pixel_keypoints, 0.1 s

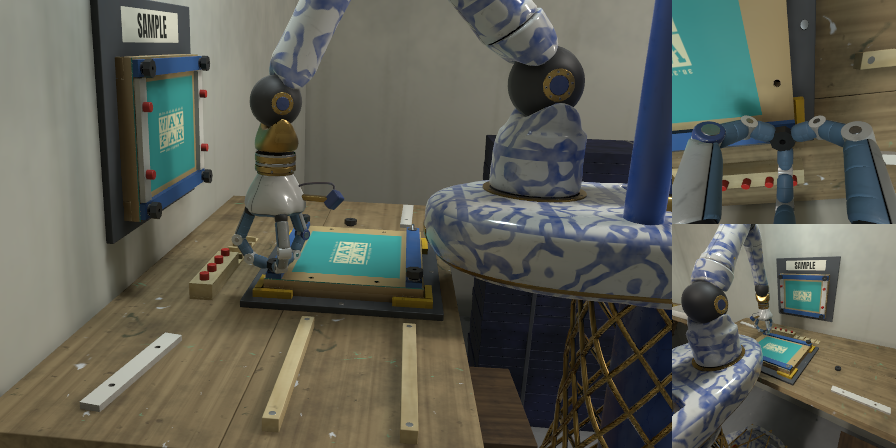R -93 68 1001, -3 96 26, -67 17 -72, 20, tips 0 -19 132, 16 8 131, -14 10 132. Base. Camera 384, 3 -96 -27

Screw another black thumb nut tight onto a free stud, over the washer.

R439449499446563490431565509t500513492i485491489m515489488 B500500500
